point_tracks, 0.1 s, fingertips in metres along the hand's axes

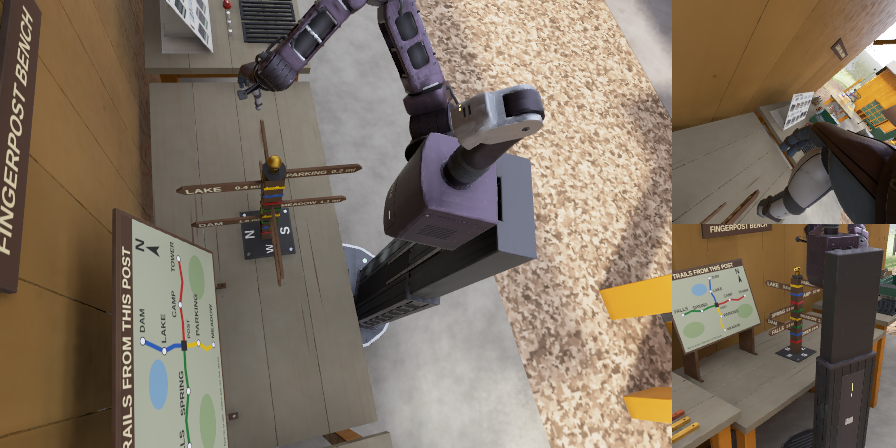R -212 -323 935, -20 36 91, -51 -83 22, 62, tips 12 2 105, 20 76 105, 5 77 106, -8 34 56, -18 33 50. Base. Camera 1303, 20 -36 -91
0: (249.6, 57.0, 0.826)
1: (257.6, 106.2, 0.926)
2: (242.5, 81.3, 0.944)
3 thumb: (0.012, 0.002, 0.105)
4 index: (0.020, 0.076, 0.105)
5 middle: (0.005, 0.077, 0.106)
6 ring: (-0.008, 0.034, 0.056)
7 little: (-0.018, 0.033, 0.050)
base: (0.000, 0.000, 0.000)

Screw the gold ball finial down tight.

done
